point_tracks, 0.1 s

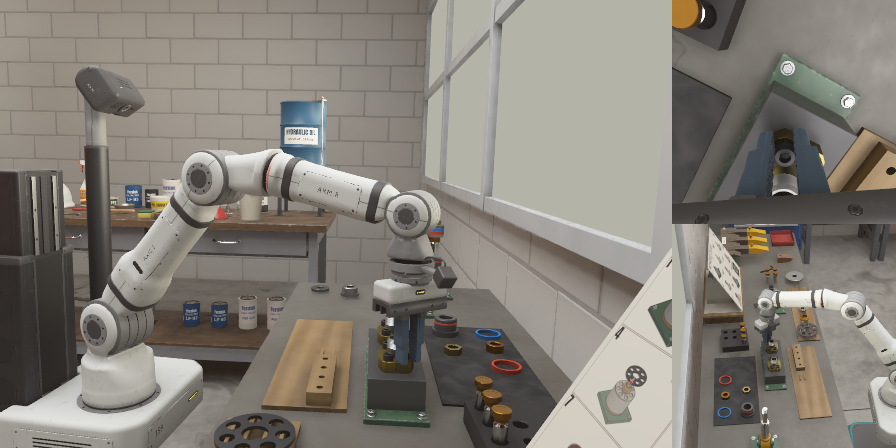R 114 206 818, -2 99 13, -87 5 -49, 15. Base. Camera 397, 2 -99 -13
0: (410.0, 279.1, 0.803)
1: (416.1, 351.6, 0.827)
2: (398.3, 355.4, 0.809)
base: (0.000, 0.000, 0.000)

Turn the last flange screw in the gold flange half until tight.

0: (410.1, 279.4, 0.802)
1: (420.8, 351.5, 0.828)
2: (393.7, 356.0, 0.807)
